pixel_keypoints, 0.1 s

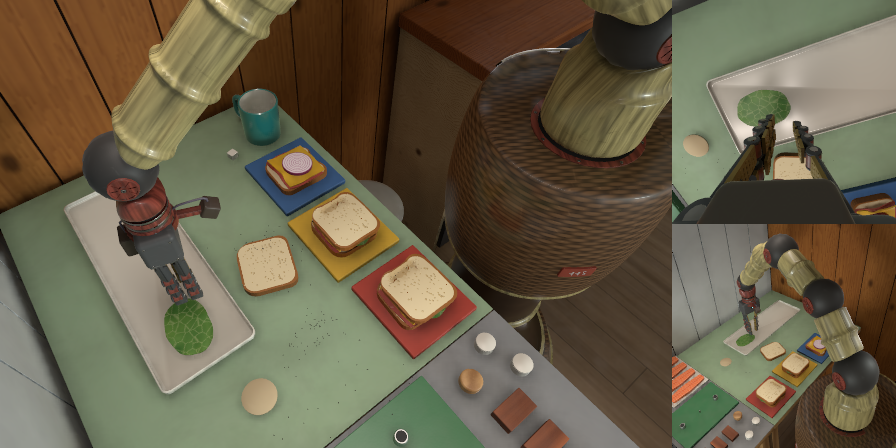R -249 96 781, 1 59 81, -38 -74 55, 28. Base. Camera 759, 0 -59 -80

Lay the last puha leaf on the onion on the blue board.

R317539485344619486336583486 B500500500
